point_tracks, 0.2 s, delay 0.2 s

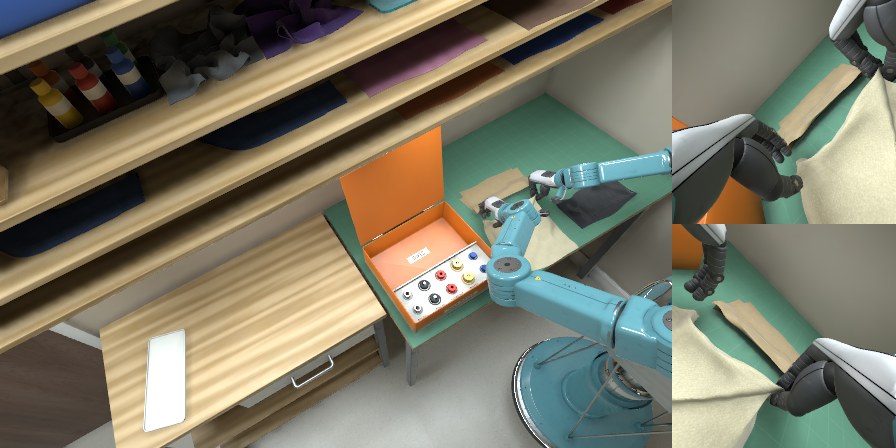R 682 -99 1298, 16 54 83, -48 -69 54, 0, tips 13 35 124, 17 47 124, 3 45 125. L 522 -15 1266, 14 49 86, 38 77 -51, 31, tips 15 -24 124, 21 -70 126, 4 -70 125. Base. Camera 1178, -16 -54 -83
0: (543.3, 171.7, 1.199)
1: (535.2, 196.2, 1.293)
2: (530.7, 192.4, 1.304)
3: (0.013, 0.035, 0.124)
4: (0.017, 0.047, 0.124)
5: (0.003, 0.045, 0.125)
10: (498.7, 198.9, 1.163)
11: (494.9, 224.4, 1.253)
12: (486.0, 212.8, 1.279)
13: (0.015, -0.024, 0.124)
14: (0.021, -0.070, 0.126)
15: (0.004, -0.070, 0.125)
base: (0.000, 0.000, 0.000)

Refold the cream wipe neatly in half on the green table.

0: (543.3, 171.6, 1.199)
1: (535.2, 196.2, 1.293)
2: (530.7, 192.4, 1.304)
3: (0.017, 0.052, 0.119)
4: (0.020, 0.035, 0.119)
5: (0.005, 0.041, 0.122)
10: (492.4, 195.2, 1.157)
11: (490.5, 222.3, 1.242)
12: (481.2, 211.1, 1.271)
14: (0.021, -0.070, 0.125)
